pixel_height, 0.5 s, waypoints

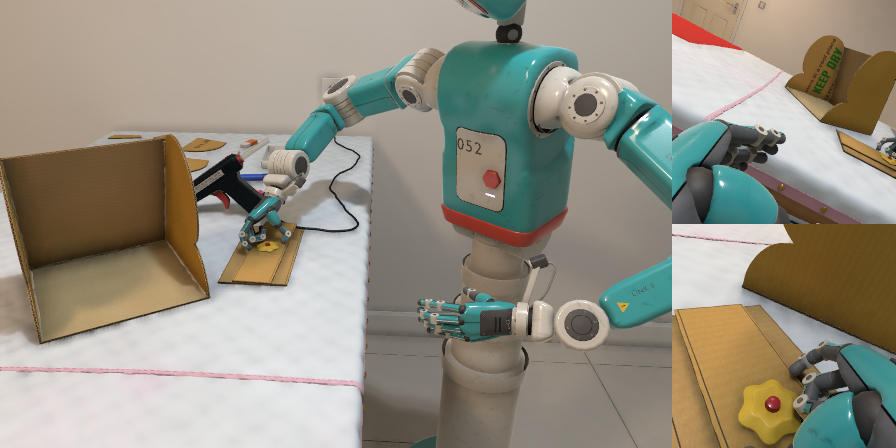R -119 422 870, 25 82 -51, -90 0 -44, 35, tips 11 0 74, 10 62 74, 4 29 49, -7 26 44, -14 26 39. L 146 378 626, -51 16 84, 86 2 52, 63, tips 10 8 81, 14 -69 82, 3 -70 83, -8 -70 80, -19 -69 68. Camera 435, 0 40 92, 100 0 0

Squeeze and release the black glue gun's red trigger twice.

R265210081500500500502t499499501i500500500m500500500r500500500l501500500 L445298057
